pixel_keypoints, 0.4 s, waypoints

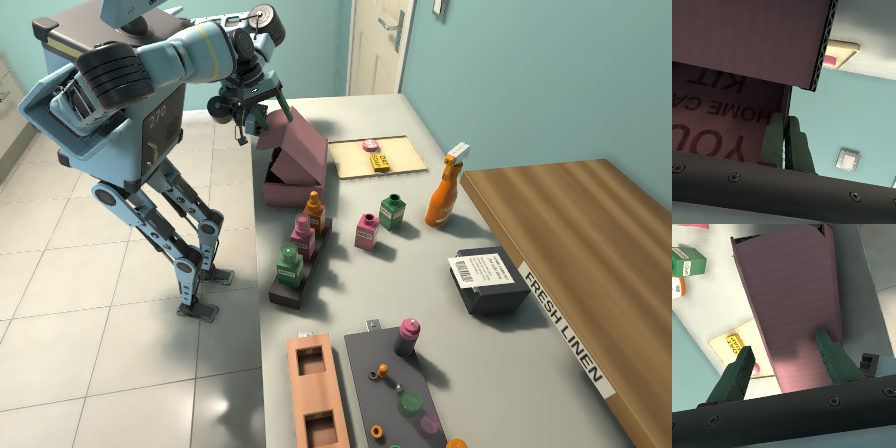R -163 -284 993, 38 67 64, -92 23 32, 68. L -153 -306 1133, 97 21 12, 7 -73 68, 5. Base. Camera 735, 4 -70 -72

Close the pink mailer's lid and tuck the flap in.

R418283496455335495425351498 L413340500452349506449359494 B500500500
